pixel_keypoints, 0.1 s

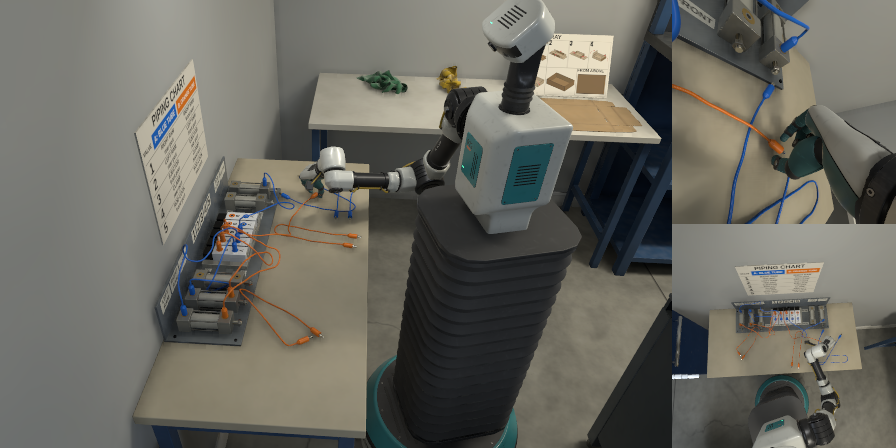R -71 -107 1740, 16 59 79, -80 -39 46, 14, tips 15 26 125, 15 67 126, 6 43 74, -10 40 65, -22 39 59. Base. Camera 1864, 2 -79 -61

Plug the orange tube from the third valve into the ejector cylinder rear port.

R470417498481453500475449498t500500500i500500500m500500501r500500501l500500500 B500500500
